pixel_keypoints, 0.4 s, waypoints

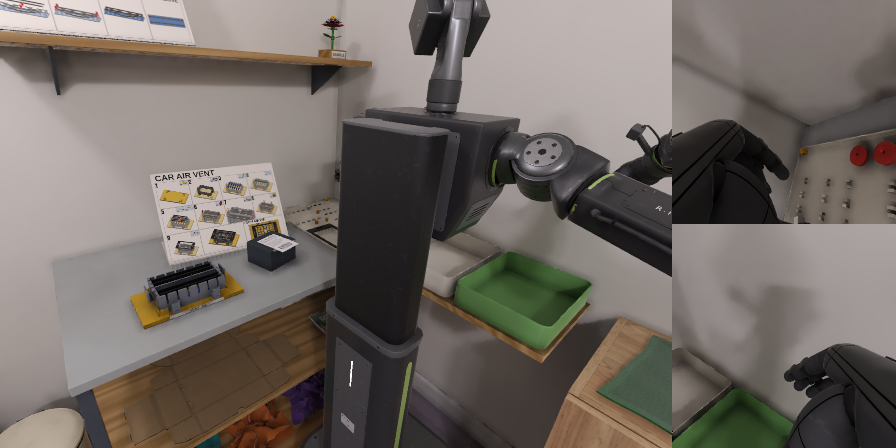R 592 -67 761, -46 65 61, 59 -28 75, 81, tips 13 -10 103, 18 89 104, 3 90 105, -11 90 102, -24 88 86. L 24 -151 1422, -31 75 58, -9 59 -80, 25, tips 12 -13 104, 13 -65 105, 5 -37 63, -8 -34 56, -18 -32 50. Base. Camera 578, 4 -92 -40

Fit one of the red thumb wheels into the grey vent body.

R815391503761461502761447502t500500500i500500500r500500500 L519418569504455548504449549t500500500i500500500m500500499r500500500l500500500 B500500500
